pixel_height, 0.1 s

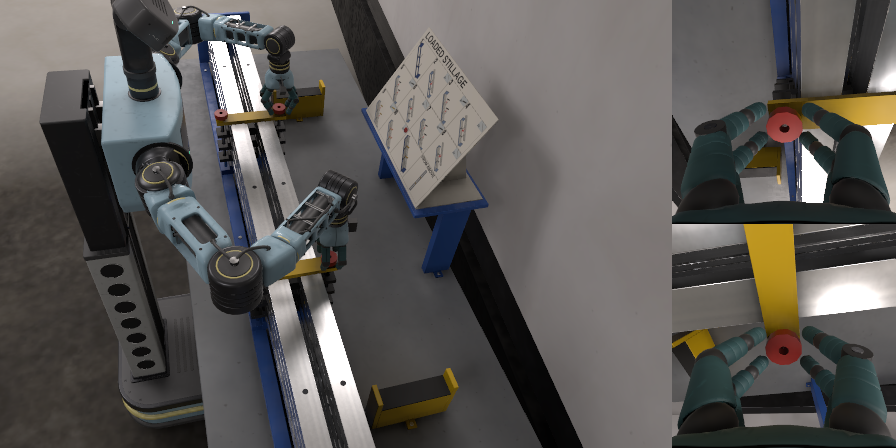R 65 1002 811, 0 100 0, -16 0 99, 37, tips 18 -26 130, 19 27 132, -19 27 131, -19 -26 131. L -94 1002 1388, 0 100 0, -98 0 -18, 36, tips 19 26 131, 19 -26 131, -19 -26 131, -19 26 131. Base. Camera 1265, 6 74 67, 100 -8 0

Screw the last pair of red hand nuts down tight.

R329255264500432499501t500499500i500500500m500501500r500500500 L278106263500432500499t500500500i500500500m500500500r500500500 B500500500
